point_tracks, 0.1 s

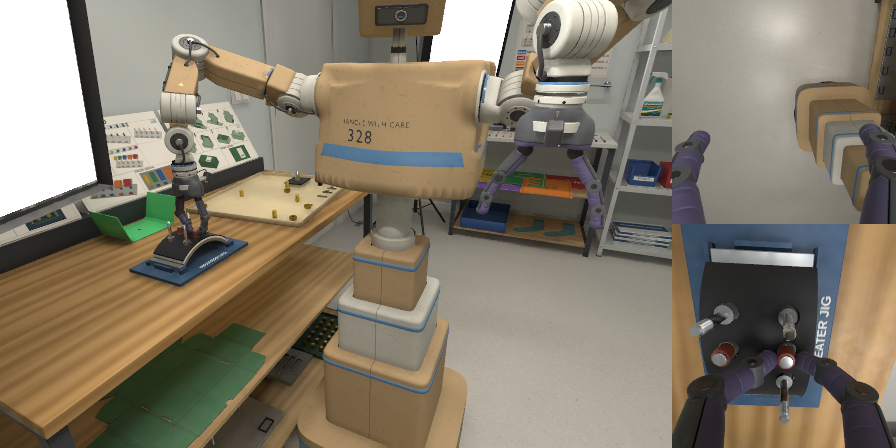R -373 14 1017, 2 93 37, 90 15 -41, 14, tips 0 -14 146, 0 17 147. L 291 -17 556, 2 92 38, -90 -15 41, 126, tips 0 75 146, 0 -74 147. Base. Camera 485, -2 -93 -38
0: (186.2, 184.5, 0.972)
1: (188.7, 227.3, 1.024)
2: (198.4, 229.4, 1.010)
3: (0.000, -0.014, 0.146)
4: (0.000, 0.017, 0.147)
10: (553.2, 126.1, 0.511)
11: (483.2, 204.3, 0.586)
12: (596.3, 218.3, 0.527)
13: (0.000, 0.075, 0.146)
14: (0.000, -0.074, 0.147)
base: (0.000, 0.000, 0.000)

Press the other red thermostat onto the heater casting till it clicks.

0: (186.1, 184.0, 0.972)
1: (186.9, 226.5, 1.027)
2: (200.1, 229.3, 1.008)
3: (0.000, -0.021, 0.146)
4: (0.000, 0.023, 0.147)
10: (553.3, 126.1, 0.511)
11: (483.2, 204.2, 0.586)
12: (596.2, 218.4, 0.527)
